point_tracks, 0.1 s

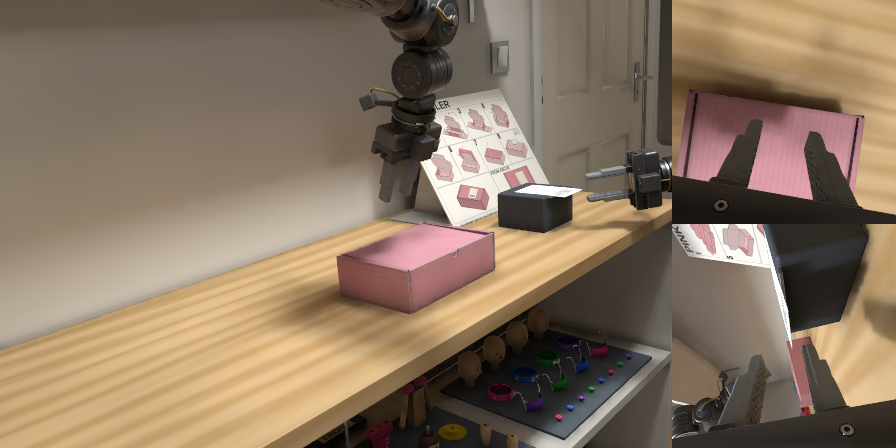R 512 -73 1269, -97 16 16, 20 95 25, 33. L 101 -56 1079, -14 84 52, 75 -24 61, 39. Base. Camera 384, -9 -96 -25
0: (655.6, 175.7, 1.249)
1: (590.7, 173.4, 1.262)
2: (593.3, 199.1, 1.275)
10: (409.4, 124.4, 1.017)
11: (407.0, 186.2, 1.097)
12: (382.5, 193.6, 1.061)
base: (0.000, 0.000, 0.000)

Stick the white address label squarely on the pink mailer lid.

0: (654.0, 181.0, 1.266)
1: (589.7, 176.0, 1.282)
2: (591.4, 201.5, 1.294)
10: (410.3, 122.8, 1.021)
11: (405.0, 184.8, 1.101)
12: (382.4, 192.2, 1.062)
